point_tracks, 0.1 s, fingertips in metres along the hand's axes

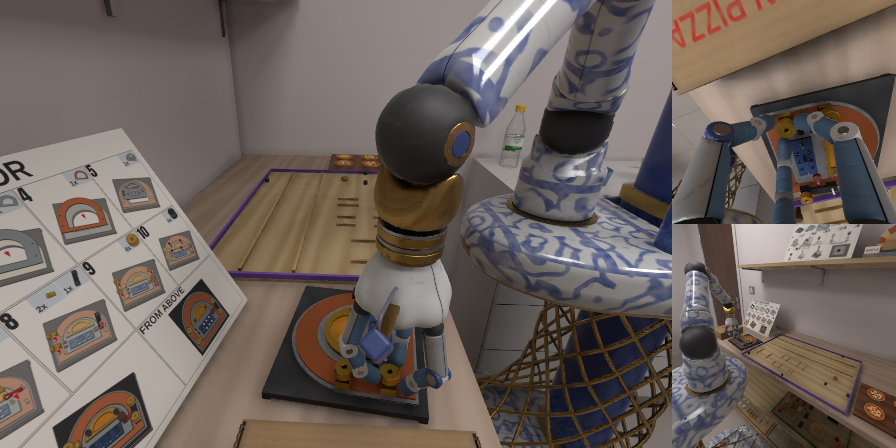R 62 158 377, -2 90 43, -60 -36 72, 25, tips 0 -20 146, 19 10 146, -17 11 146. Base. Camera 348, 1 -91 -42
0: (404.1, 276.2, 0.326)
1: (407.5, 383.1, 0.361)
2: (377.7, 355.6, 0.394)
3 thumb: (0.000, -0.020, 0.146)
4 index: (0.019, 0.010, 0.146)
5 middle: (-0.017, 0.011, 0.146)
base: (0.000, 0.000, 0.000)

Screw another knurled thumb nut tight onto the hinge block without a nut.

0: (403.5, 275.8, 0.326)
1: (412.5, 375.6, 0.370)
2: (370.7, 362.0, 0.385)
3 thumb: (0.000, -0.021, 0.147)
5 middle: (-0.018, 0.011, 0.147)
